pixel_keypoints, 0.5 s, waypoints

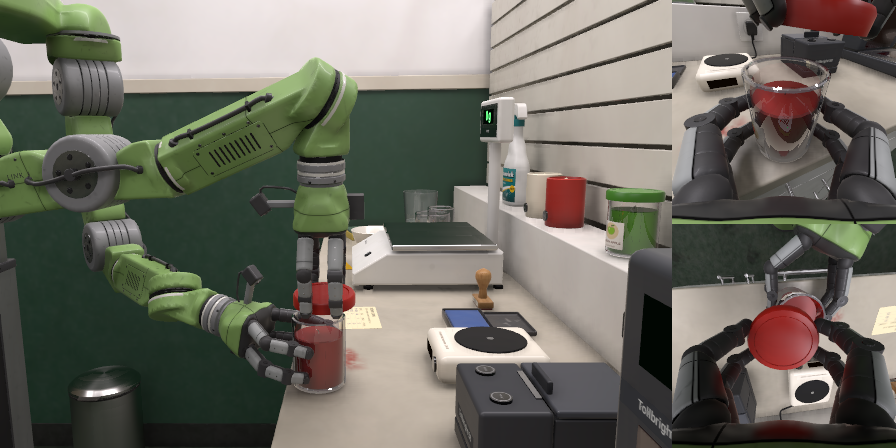R -16 93 732, 2 97 26, 5 -26 96, 65, tips 20 -41 146, 18 40 146, -18 40 146, -18 -42 146. L -27 180 776, 89 26 -38, -42 15 -90, 65, tips 18 41 146, 18 -40 146, -18 -40 146, -18 41 146. Camera 342, -1 -99 -16

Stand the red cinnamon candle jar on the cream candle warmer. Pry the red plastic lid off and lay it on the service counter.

R511522388511691381512658375t499533491i501453483m501453483r501548484 L443616506504668516525645498t500466490i500549482m500548482r500452482
